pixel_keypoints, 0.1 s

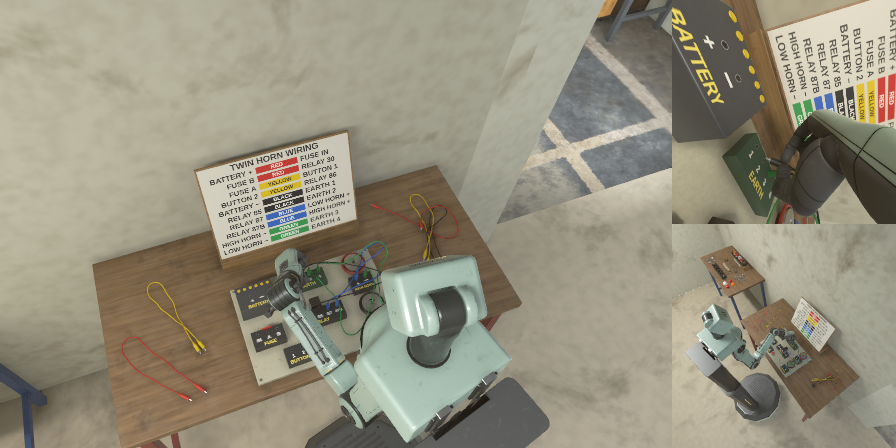R -102 148 1703, 48 18 86, -48 -76 43, 0, tips 23 43 129, 25 65 131, 8 54 75, -14 52 67. Base. Camera 1574, 3 -56 -83

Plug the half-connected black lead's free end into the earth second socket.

R444562504469572502466564502t500504498i501495498m500500500r500500500 B500500500
